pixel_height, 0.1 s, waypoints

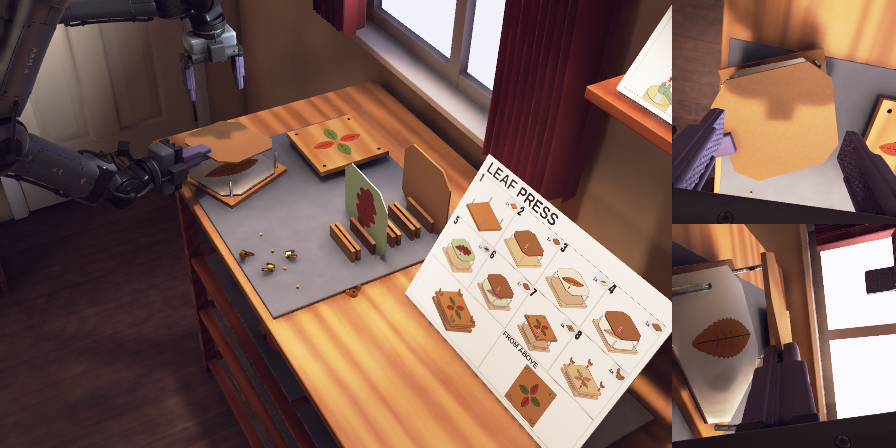R -268 917 1293, 63 17 76, 11 -99 13, 3. L -245 820 1390, 0 100 0, 88 0 47, 94. Base. Camera 1024, 0 65 76, 100 -1 0

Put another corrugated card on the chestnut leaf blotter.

R202153104500500500497 L214086204500501500500 B500500500
